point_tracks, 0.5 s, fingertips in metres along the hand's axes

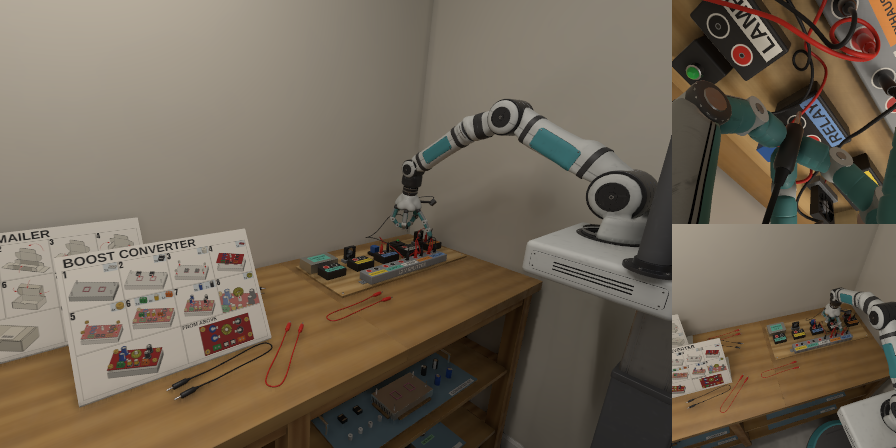R 282 16 1504, -6 91 41, -80 20 -56, 9, tips 0 -12 132, 102 -33 138, 8 11 133, -7 9 132, -102 -33 138. Base. Camera 570, 4 -96 -28
0: (407.8, 199.5, 1.454)
1: (406.1, 226.1, 1.512)
2: (401.2, 227.6, 1.496)
3 thumb: (0.000, -0.012, 0.132)
4 index: (0.102, -0.033, 0.138)
5 middle: (0.008, 0.011, 0.133)
6 ring: (-0.007, 0.009, 0.132)
7 little: (-0.102, -0.033, 0.138)
base: (0.000, 0.000, 0.000)

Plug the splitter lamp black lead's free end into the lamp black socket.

0: (415.5, 202.0, 1.548)
1: (408.9, 226.5, 1.606)
2: (406.6, 228.0, 1.586)
3 thumb: (0.000, -0.011, 0.131)
5 middle: (0.007, 0.009, 0.131)
6 ring: (-0.007, 0.010, 0.131)
